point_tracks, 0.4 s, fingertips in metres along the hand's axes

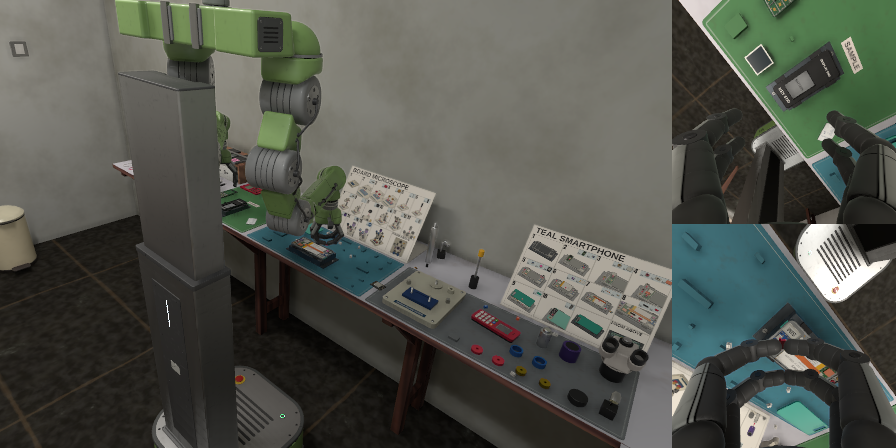R -37 65 1483, -9 84 53, -99 0 -17, 2, tips 19 -10 131, 18 8 131, -18 6 130, -18 -6 130. L -482 -173 1746, -7 89 44, 97 -5 25, 94, tips 19 55 147, 18 -55 147, -18 -55 146, -18 55 147. Base. Camera 807, 7 -89 -45
0: (327.2, 212.4, 1.419)
1: (327.5, 241.2, 1.485)
2: (321.5, 241.3, 1.481)
3 thumb: (0.019, -0.010, 0.131)
4 index: (0.018, 0.008, 0.131)
5 middle: (-0.018, 0.006, 0.130)
6 ring: (-0.018, -0.006, 0.130)
10: (218.7, 154.1, 1.693)
11: (234.1, 181.5, 1.760)
12: (205.9, 182.0, 1.731)
13 thumb: (0.019, 0.055, 0.147)
14 index: (0.018, -0.055, 0.147)
15 middle: (-0.018, -0.055, 0.146)
16 ring: (-0.018, 0.055, 0.147)
base: (0.000, 0.000, 0.000)

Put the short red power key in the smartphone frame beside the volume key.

0: (317.2, 214.2, 1.435)
1: (316.0, 242.1, 1.502)
2: (311.1, 243.2, 1.492)
3 thumb: (0.019, -0.006, 0.129)
4 index: (0.018, 0.001, 0.127)
5 middle: (-0.018, 0.001, 0.128)
6 ring: (-0.018, 0.000, 0.127)
10: (218.4, 154.1, 1.692)
11: (233.9, 181.4, 1.760)
12: (205.6, 182.0, 1.731)
13 thumb: (0.019, 0.056, 0.147)
15 middle: (-0.018, -0.056, 0.146)
16 ring: (-0.018, 0.056, 0.147)
